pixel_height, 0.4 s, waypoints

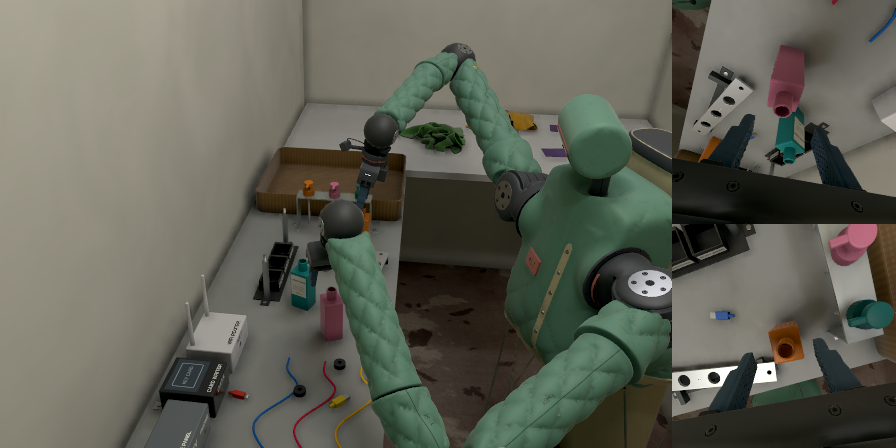R 75 795 1514, -21 98 4, 22 0 98, 63. L -10 787 1133, -11 91 41, -97 0 -25, 63. Camera 948, 0 50 87, 100 0 0

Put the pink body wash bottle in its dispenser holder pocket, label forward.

R361199154500500500501 L331300097501498500501
